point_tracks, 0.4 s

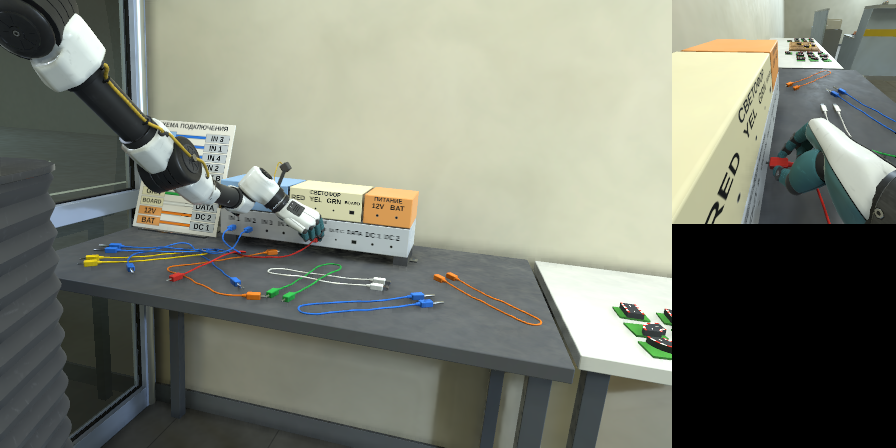R -58 36 1300, 24 69 68, 87 16 -47, 3, tips 15 34 124, 17 59 125, 6 45 63, -10 43 56, -22 42 51. Base. Camera 395, 6 -97 -23
0: (301.4, 205.0, 1.219)
1: (310.6, 235.5, 1.306)
2: (317.5, 236.9, 1.295)
3: (0.015, 0.034, 0.124)
4: (0.017, 0.059, 0.125)
5: (0.006, 0.045, 0.063)
6: (-0.010, 0.043, 0.056)
7: (-0.022, 0.042, 0.051)
base: (0.000, 0.000, 0.000)

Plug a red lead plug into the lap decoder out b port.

0: (302.2, 203.7, 1.229)
1: (311.6, 234.0, 1.316)
2: (317.6, 235.2, 1.306)
3: (0.021, 0.063, 0.111)
4: (0.021, 0.029, 0.111)
6: (-0.011, 0.043, 0.056)
